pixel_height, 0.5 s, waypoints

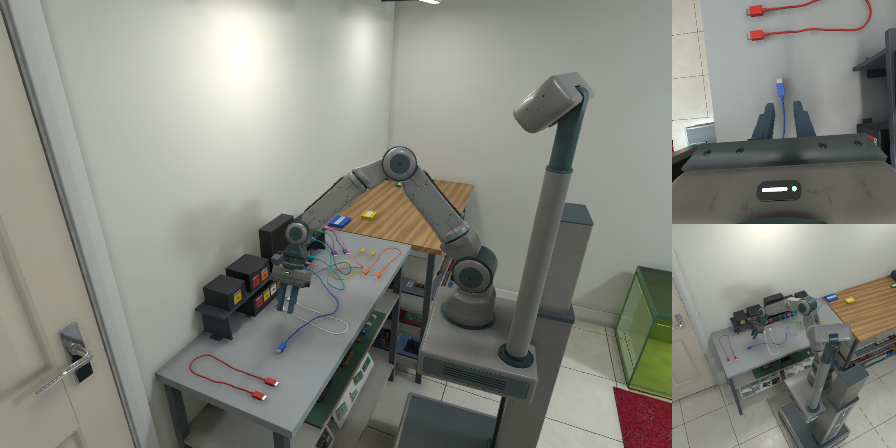R -151 731 994, -18 89 -42, -90 2 43, 26. Base. Camera 848, 0 42 91, 100 0 0

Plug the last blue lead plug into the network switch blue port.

R282334047498484500500 B500500500
